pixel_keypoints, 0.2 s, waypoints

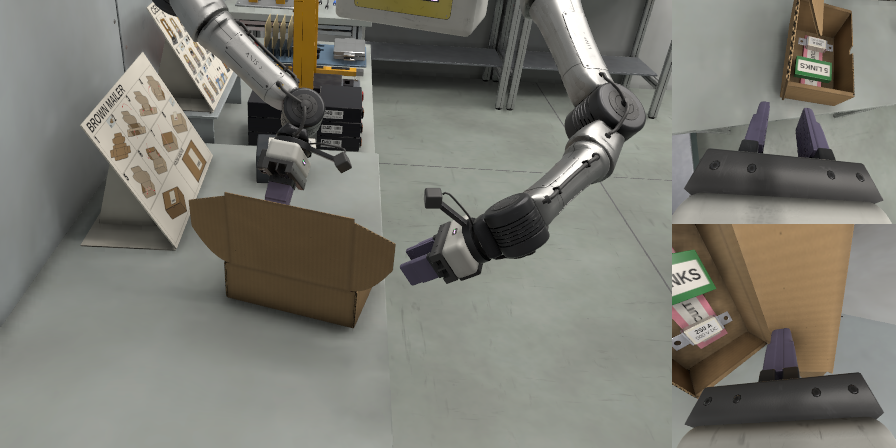R -103 -29 1105, -26 94 -21, -18 -26 -95, 0. L 125 64 1032, -78 36 51, 30 -50 81, 35. Base. Camera 762, 5 -84 -53

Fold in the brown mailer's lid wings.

R458342525442440527439435528 L645519501 B500500500
